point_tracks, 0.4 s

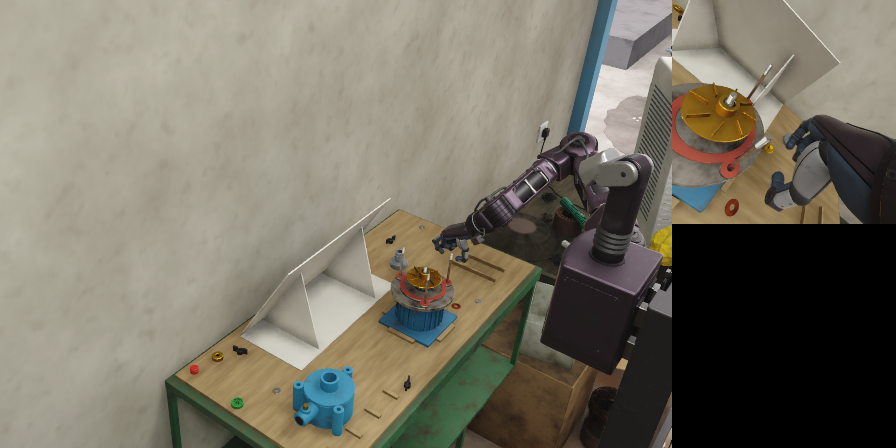R 290 86 1864, -6 83 55, -80 -37 48, 21, tips 13 16 90, 14 62 90, 5 37 61, -8 34 54, -18 33 49. Base. Camera 1238, 5 -84 -54
0: (455.5, 217.5, 1.798)
1: (455.5, 260.0, 1.854)
2: (441.6, 253.8, 1.873)
3: (0.013, 0.016, 0.090)
4: (0.014, 0.062, 0.090)
5: (0.005, 0.037, 0.061)
6: (-0.008, 0.034, 0.054)
7: (-0.018, 0.033, 0.049)
base: (0.000, 0.000, 0.000)

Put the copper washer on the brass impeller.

0: (465.7, 248.6, 1.841)
1: (465.0, 289.1, 1.898)
2: (450.9, 282.3, 1.917)
3: (0.013, 0.015, 0.090)
4: (0.013, 0.063, 0.091)
5: (0.005, 0.037, 0.062)
6: (-0.008, 0.034, 0.055)
7: (-0.018, 0.033, 0.050)
